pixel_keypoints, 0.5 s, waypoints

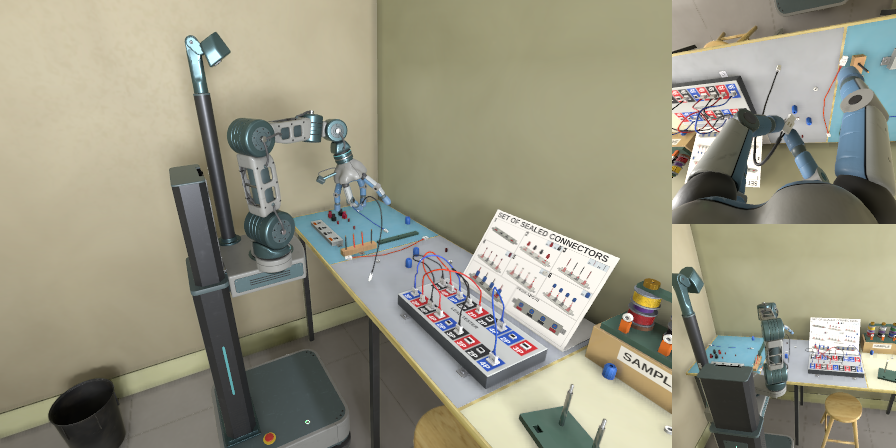R 84 -66 1226, 35 86 38, 45 -51 73, 6, tips 0 -12 156, 97 0 156, 0 13 156, -97 0 156. Base. Camera 731, -5 -91 -40

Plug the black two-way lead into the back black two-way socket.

R525395522533444532537442518t500521487i500500500m500468477r500500500 B500500500
